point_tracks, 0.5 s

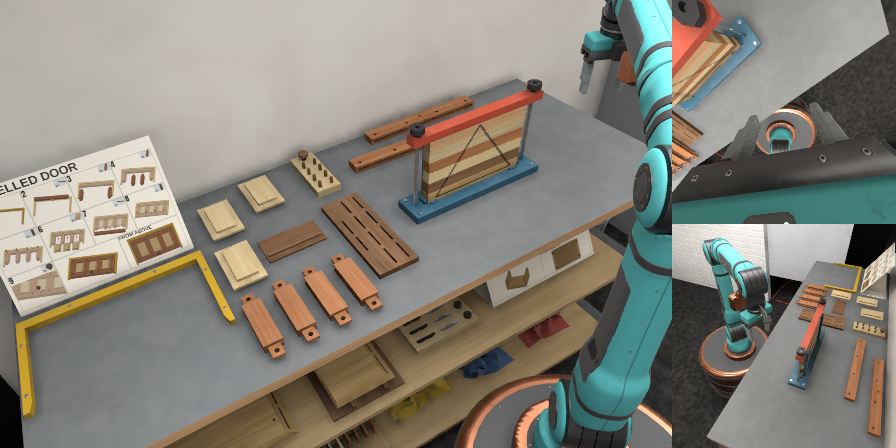R 600 -313 1191, 8 75 66, 99 -11 1, 70. Base. Camera 915, -8 -75 -66
0: (614.8, 32.0, 1.112)
1: (580.8, 86.7, 1.190)
2: (620.1, 82.3, 1.191)
base: (0.000, 0.000, 0.000)

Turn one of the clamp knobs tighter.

0: (614.2, 31.9, 1.111)
1: (580.2, 86.6, 1.190)
2: (619.6, 82.2, 1.191)
